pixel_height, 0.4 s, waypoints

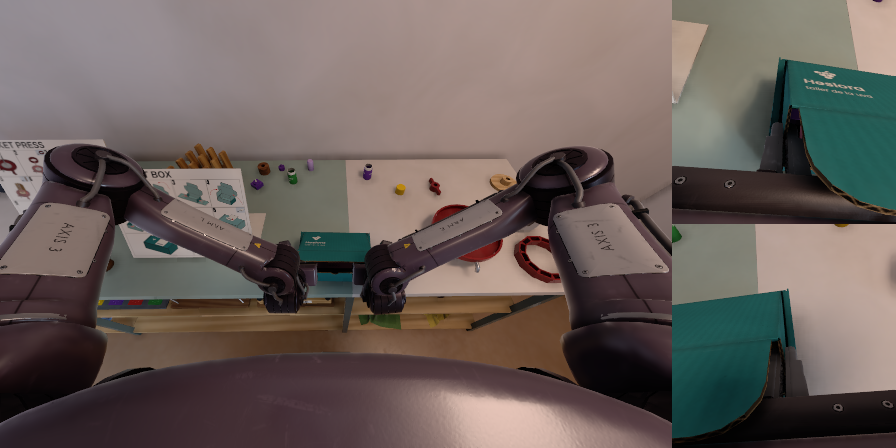R 98 601 297, -1 69 73, 100 5 -4, 3. L -103 606 295, 1 70 71, 100 -4 2, 2. Base. Head 0 54. Camera 699, 0 81 58, 100 0 0

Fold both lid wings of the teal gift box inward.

R368259098499500500502 L300260095499500499502 B500500500 E499500
